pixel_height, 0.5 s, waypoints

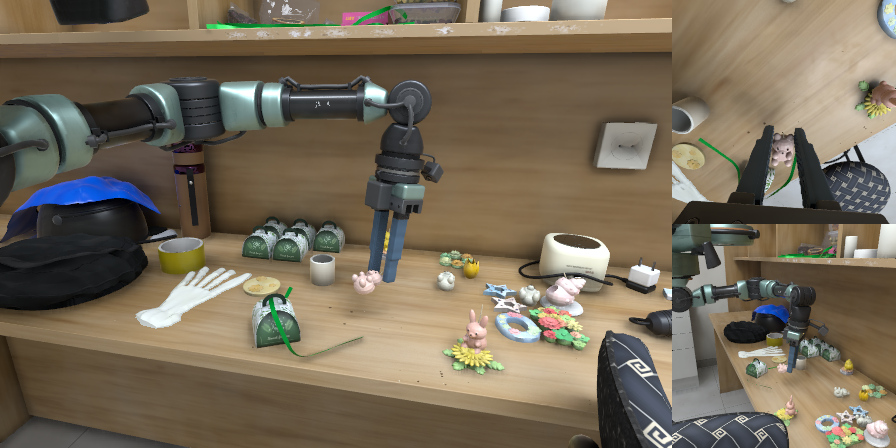R 73 249 535, -11 99 -6, 55 1 -84, 25. Camera 330, 0 31 95, 100 -1 0

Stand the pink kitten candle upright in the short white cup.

R366251098522499467497
